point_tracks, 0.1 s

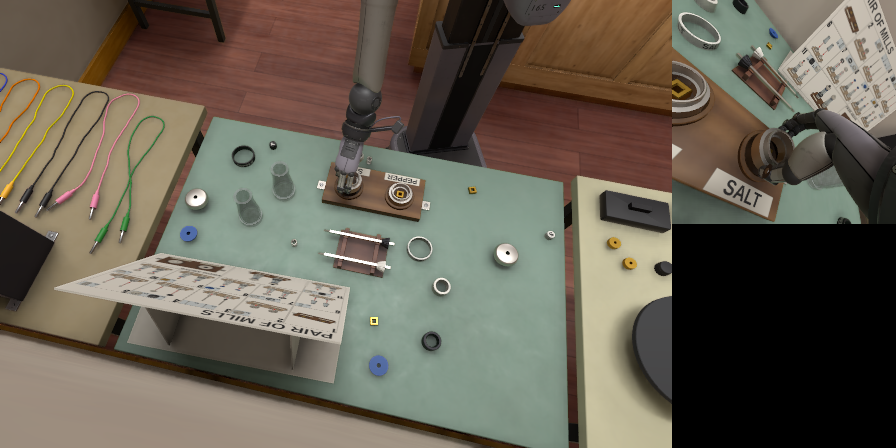R 34 -109 966, -2 41 91, -38 84 -39, 49, tips 12 8 105, 20 70 105, 5 70 105, -8 31 50. Base. Camera 897, 2 -41 -91
0: (352.0, 149.3, 0.856)
1: (354.3, 166.7, 0.979)
2: (343.9, 189.6, 0.952)
3: (0.012, 0.008, 0.105)
4: (0.020, 0.070, 0.105)
5: (0.005, 0.070, 0.105)
6: (-0.008, 0.031, 0.050)
base: (0.000, 0.000, 0.000)

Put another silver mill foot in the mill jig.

0: (351.6, 153.3, 0.870)
1: (352.9, 172.3, 0.990)
2: (344.8, 190.1, 0.968)
3: (0.014, 0.029, 0.101)
4: (0.019, 0.059, 0.104)
5: (0.005, 0.060, 0.103)
